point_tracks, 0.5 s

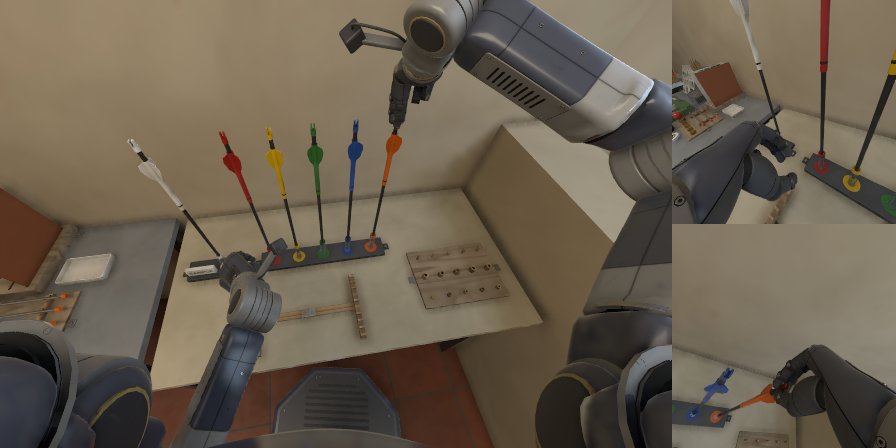R 122 -207 499, 3 56 83, 14 -83 55, 0, tips 15 39 124, 24 52 125, 6 55 125, -10 43 56, -22 41 51. L -200 106 632, 12 16 98, 88 44 -18, 22, tips 16 -28 125, 24 -66 125, 7 -65 126, -10 -40 66, -21 -39 60. Base. Camera 790, 0 -59 -81
0: (409.7, 50.3, 0.400)
1: (396.5, 121.4, 0.494)
2: (396.5, 115.4, 0.505)
3: (0.015, 0.039, 0.124)
4: (0.024, 0.052, 0.125)
5: (0.006, 0.055, 0.125)
6: (-0.010, 0.043, 0.056)
7: (-0.022, 0.041, 0.051)
10: (230.0, 265.4, 0.514)
11: (262.1, 269.1, 0.628)
12: (248.2, 261.3, 0.636)
13: (0.016, -0.028, 0.125)
14: (0.024, -0.066, 0.125)
15: (0.007, -0.065, 0.126)
16: (-0.010, -0.040, 0.066)
17: (-0.021, -0.039, 0.060)
base: (0.000, 0.000, 0.000)

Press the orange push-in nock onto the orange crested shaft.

0: (408.7, 55.9, 0.406)
1: (395.9, 125.1, 0.500)
2: (395.9, 119.1, 0.511)
3: (0.015, 0.042, 0.123)
4: (0.024, 0.051, 0.125)
5: (0.006, 0.053, 0.124)
6: (-0.010, 0.042, 0.059)
7: (-0.021, 0.040, 0.053)
10: (230.0, 265.5, 0.514)
11: (262.2, 269.3, 0.628)
12: (248.1, 261.3, 0.636)
15: (0.006, -0.066, 0.126)
17: (-0.021, -0.039, 0.059)
